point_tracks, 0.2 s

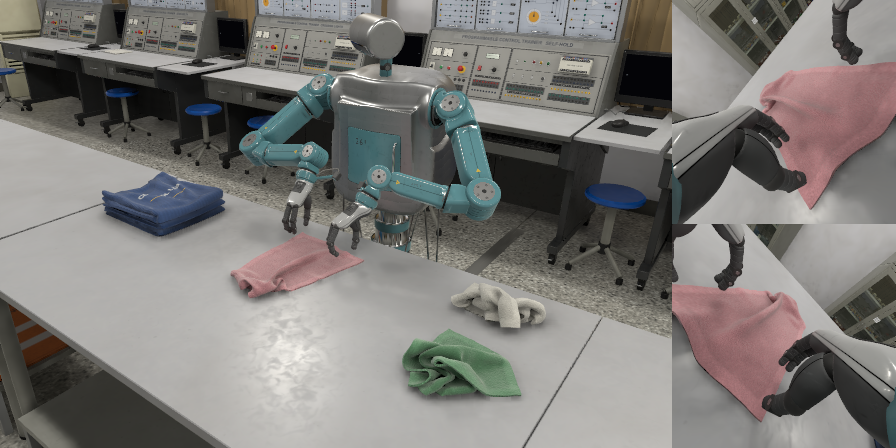R -113 6 1752, -1 92 40, -54 34 -77, 52, tips 15 14 124, 21 80 125, 4 80 125. L 23 68 1621, -2 91 41, 83 -22 51, 52, tips 15 -13 125, 21 -80 126, 4 -80 125. Base. Camera 1598, 0 -91 -42
0: (297.5, 188.3, 1.704)
1: (305.1, 221.1, 1.780)
2: (291.3, 229.0, 1.725)
3: (0.015, 0.014, 0.124)
4: (0.021, 0.080, 0.125)
5: (0.004, 0.080, 0.125)
10: (344.0, 207.9, 1.572)
11: (353.4, 243.9, 1.639)
12: (332.5, 249.9, 1.603)
13: (0.015, -0.013, 0.125)
14: (0.021, -0.080, 0.126)
15: (0.004, -0.080, 0.125)
base: (0.000, 0.000, 0.000)

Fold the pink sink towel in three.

0: (297.3, 189.4, 1.705)
1: (304.8, 222.2, 1.781)
2: (291.1, 230.1, 1.726)
3: (0.015, 0.013, 0.124)
5: (0.005, 0.081, 0.125)
10: (344.1, 209.6, 1.573)
11: (353.4, 245.5, 1.640)
12: (332.7, 251.5, 1.604)
15: (0.004, -0.080, 0.126)
